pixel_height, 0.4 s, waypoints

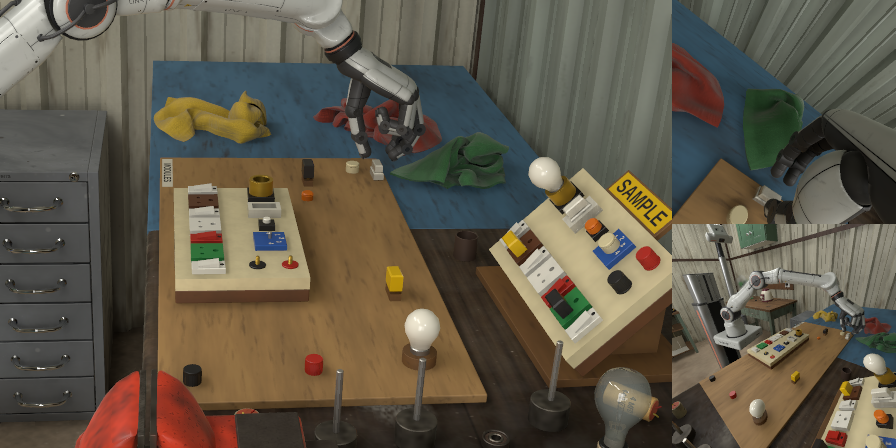R 117 687 1863, 0 100 0, 99 0 16, 28, tips 21 42 177, 34 91 178, 9 91 178, -14 57 94, -30 55 85. Base. Camera 755, 2 41 91, 100 -6 0

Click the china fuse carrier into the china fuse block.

R377159044500500500499t500500500m500500500r500500500l500500499 B500500500
